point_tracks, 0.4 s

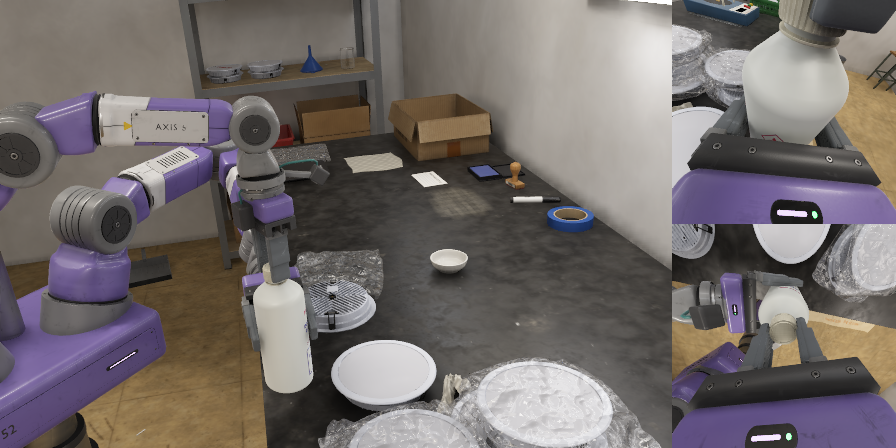R -95 66 966, 9 91 40, 53 29 -80, 35. L -81 173 998, 26 63 -73, -97 17 -19, 80. Camera 699, -8 -91 -40
0: (262.1, 192.8, 0.919)
1: (264.5, 260.3, 0.988)
2: (280.8, 273.0, 0.944)
10: (269.6, 280.0, 1.086)
11: (251.8, 339.8, 0.988)
12: (314.4, 326.9, 1.008)

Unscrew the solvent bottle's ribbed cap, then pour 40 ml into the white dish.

0: (262.2, 192.2, 0.919)
1: (261.5, 263.1, 0.979)
2: (283.6, 269.4, 0.952)
10: (269.7, 279.4, 1.086)
11: (253.8, 338.9, 0.990)
12: (312.3, 326.8, 1.007)
